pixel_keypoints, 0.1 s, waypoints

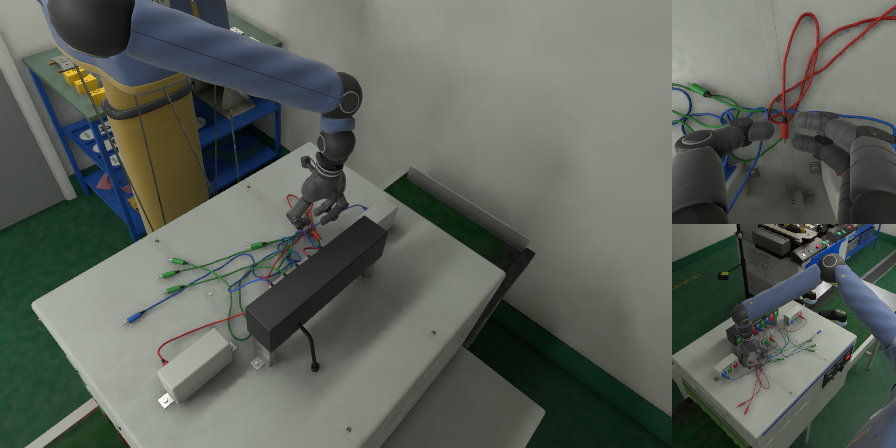R -57 -7 1127, -22 62 76, 80 -33 50, 21, tips 0 -23 158, 15 21 160, -15 21 160. Base. Camera 887, 9 -66 -74

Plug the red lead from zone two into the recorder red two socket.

R490457511474507510483500508t500502499i500497499m500497499 B500500500
